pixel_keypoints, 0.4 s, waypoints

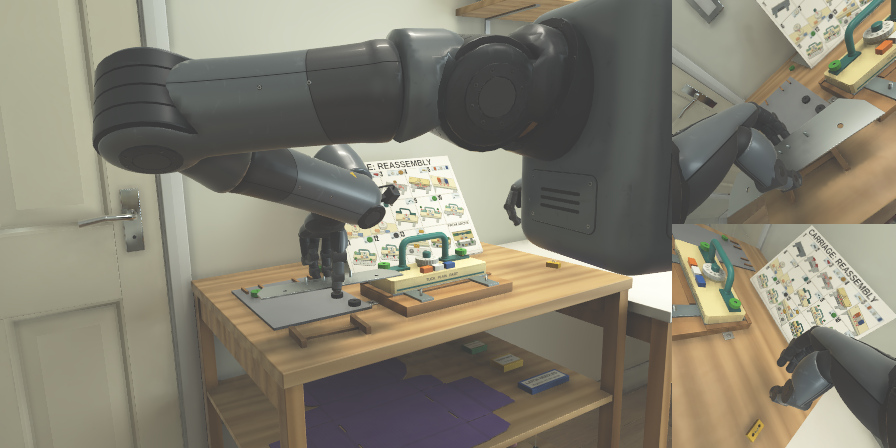R 461 -11 1247, 5 98 18, -86 -5 50, 31, tips 17 23 124, 26 70 125, 6 71 125, -13 40 66. L -13 94 904, 3 98 19, 38 17 -91, 51, tips 16 -9 123, 26 -76 125, 6 -76 125, -13 -42 57. Base. Camera 356, -4 -98 -18

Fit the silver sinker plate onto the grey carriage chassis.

R690417500702492498677491501t500500500i500499500m500500500r500500499 L501436502504544509501532498t501482498i499509499m500509498r500502502 B500500500
